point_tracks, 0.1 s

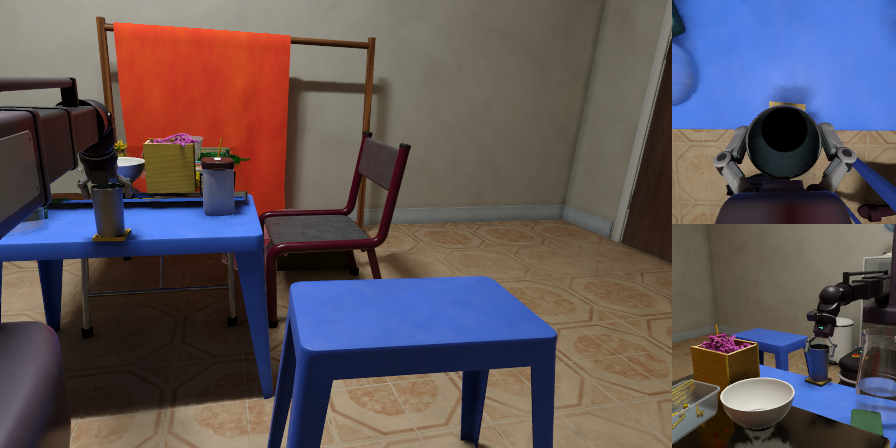R -499 -59 989, -17 71 68, 96 -4 29, 70. Camera 347, 5 -95 -29
0: (96.9, 150.9, 0.908)
1: (84.2, 196.5, 0.976)
2: (129.5, 195.4, 1.002)

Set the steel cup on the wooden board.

0: (96.0, 151.6, 0.898)
1: (83.5, 197.9, 0.967)
2: (129.2, 196.5, 0.992)
